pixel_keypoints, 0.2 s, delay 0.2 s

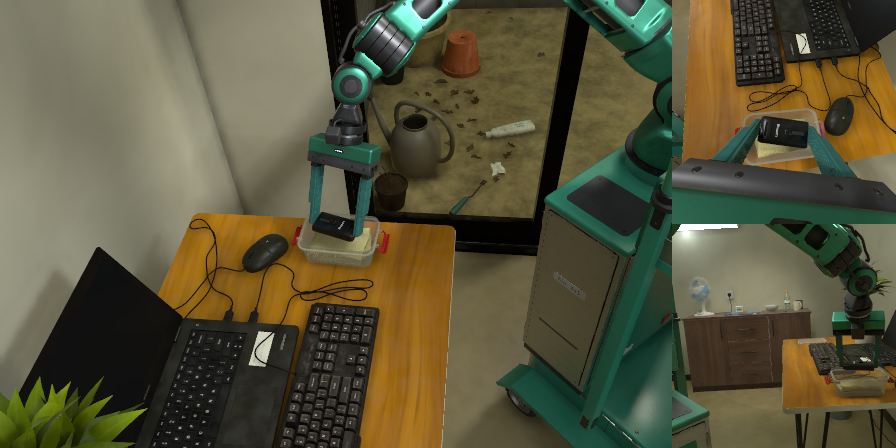R 0 -2 1227, -11 92 38, -89 -26 38, 85. Camera 977, -11 -68 -73

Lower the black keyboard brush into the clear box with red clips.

R508432523521526525481508520
